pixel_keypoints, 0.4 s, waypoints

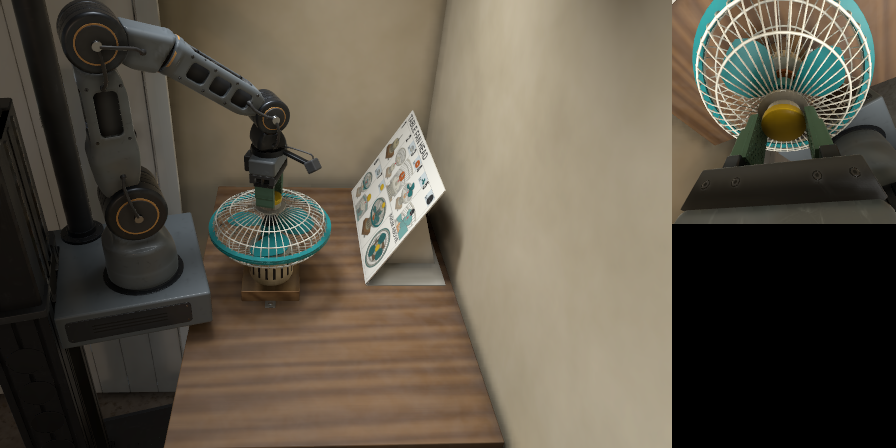R -141 -62 1250, -4 83 56, -21 54 -82, 48. Base. Camera 901, 5 -83 -56

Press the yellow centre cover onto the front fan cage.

R432378500439440505427470495
